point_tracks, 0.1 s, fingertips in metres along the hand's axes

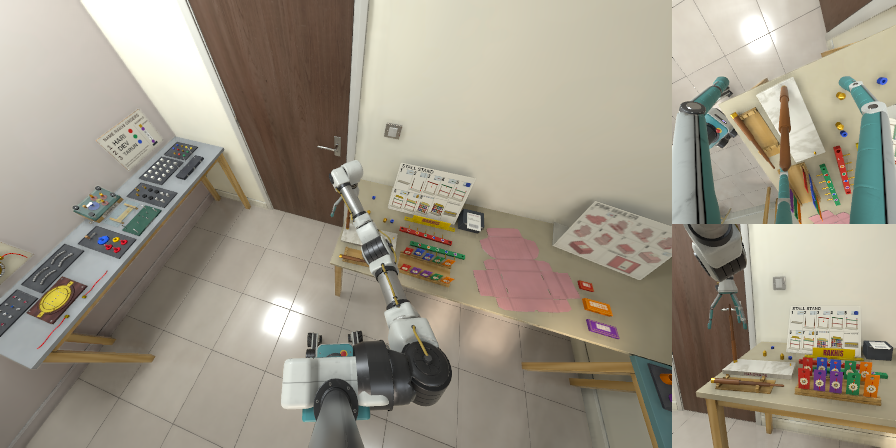R 70 -74 1204, 0 52 85, 94 -28 17, 175, tips 0 -96 200, 83 48 200, -84 48 200. Base. Camera 1197, 0 -53 -85
0: (349.3, 195.3, 1.101)
1: (330.9, 214.3, 1.187)
2: (364.8, 204.5, 1.220)
3 thumb: (0.000, -0.096, 0.200)
4 index: (0.083, 0.048, 0.200)
5 middle: (-0.084, 0.048, 0.200)
base: (0.000, 0.000, 0.000)

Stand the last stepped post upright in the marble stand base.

0: (349.4, 193.6, 1.091)
1: (332.1, 212.6, 1.177)
2: (363.8, 203.4, 1.208)
3 thumb: (0.000, -0.085, 0.200)
4 index: (0.074, 0.042, 0.200)
5 middle: (-0.074, 0.043, 0.200)
